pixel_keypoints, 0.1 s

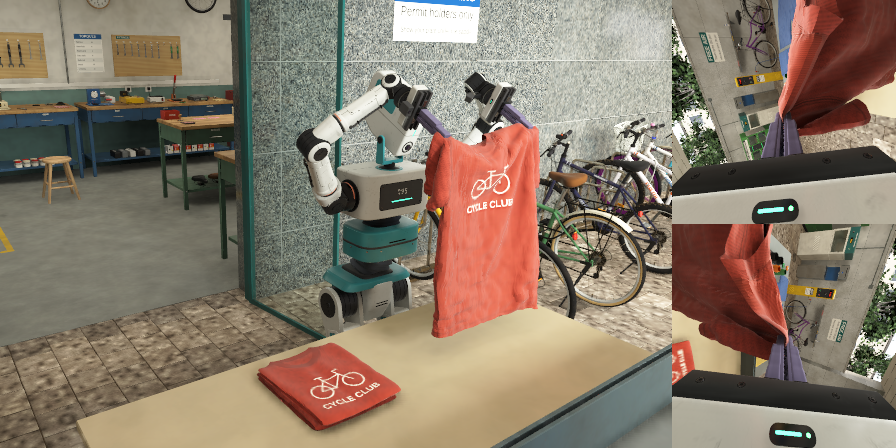R 304 -247 1647, 51 67 -54, 29 -72 -63, 3. L 607 -305 1858, 51 67 -54, -30 72 62, 3. Base. Camera 1741, 2 -95 -30

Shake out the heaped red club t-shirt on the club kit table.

R581331500606371498607364502 L664324500688358498690352502 B500500500
